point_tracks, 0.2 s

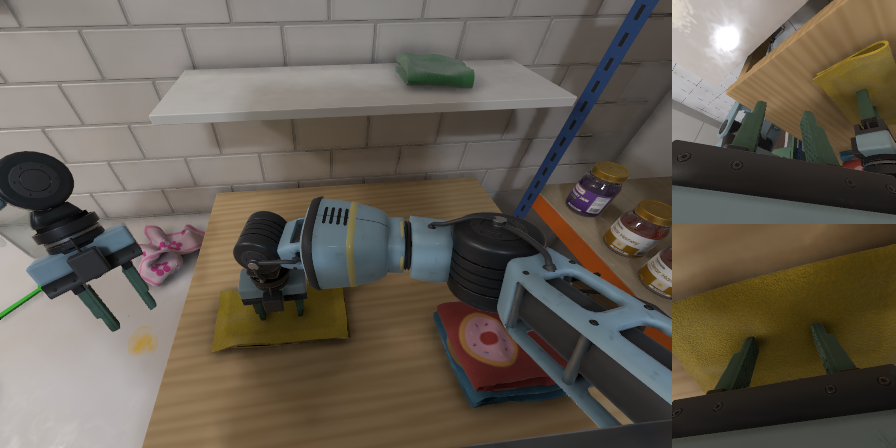R -108 174 585, 0 71 71, 99 -8 8, 62. L -308 130 441, 32 87 37, 73 -47 49, 41. Base. Head -6 45. Camera 1393, 0 -71 -70
0: (271.3, 275.3, 0.500)
1: (259.5, 312.5, 0.582)
2: (301.3, 308.0, 0.589)
10: (78.6, 242.1, 0.397)
11: (150.9, 297.8, 0.456)
12: (107.5, 322.9, 0.427)
base: (0.000, 0.000, 0.000)
head: (-0.101, 0.779)

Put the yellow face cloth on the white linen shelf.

0: (271.5, 276.2, 0.502)
1: (259.8, 313.2, 0.584)
2: (301.4, 308.7, 0.591)
10: (78.8, 241.9, 0.397)
11: (151.0, 297.5, 0.457)
12: (107.6, 322.5, 0.427)
